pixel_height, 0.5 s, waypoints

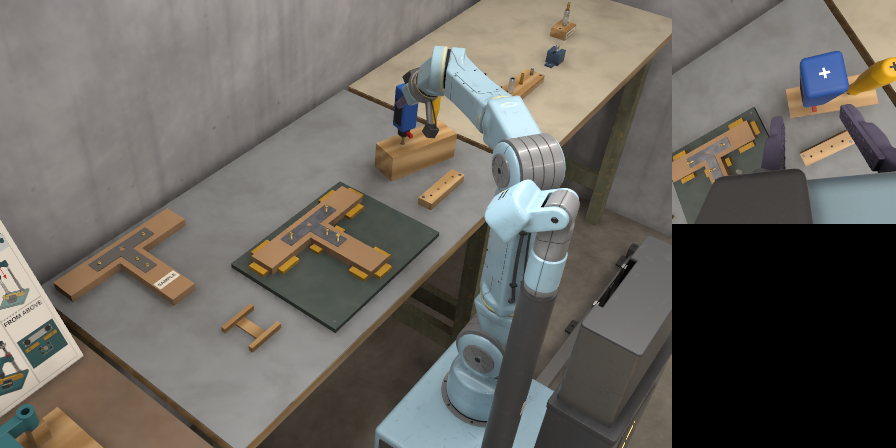R 155 894 1411, -36 75 56, 84 1 54, 56. Base. Camera 1107, 1 66 75, 100 -1 0

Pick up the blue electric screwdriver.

R406096215500500500500 B500500500
